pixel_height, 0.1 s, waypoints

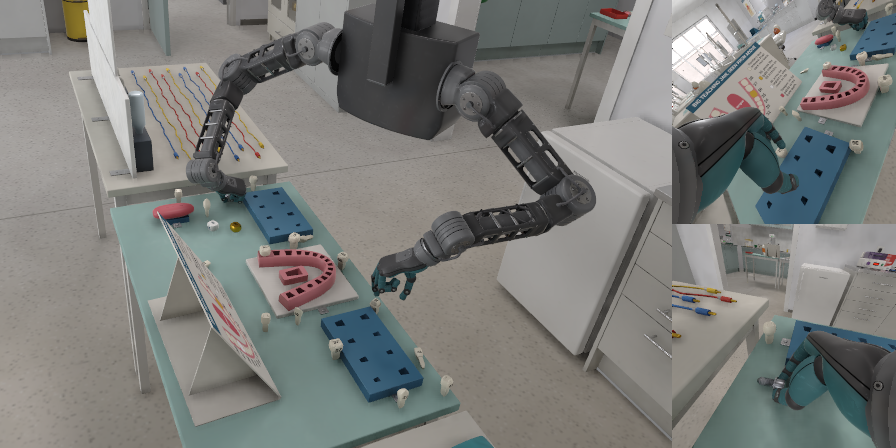R -242 1067 1710, -16 90 41, 93 0 36, 5, tips 16 31 124, 16 57 125, 7 44 69, -10 40 61. L 210 912 1107, -1 100 -1, 100 1 -8, 28, tips 15 -17 124, 15 -77 125, 6 -44 74, -10 -40 66. Base. Camera 1082, 5 55 83, 100 -9 0

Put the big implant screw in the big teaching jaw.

R230198016500500500495t500510497i502489496m500500496r500501496 L389292170500499500501t500501500i500501500m500500500r500500500
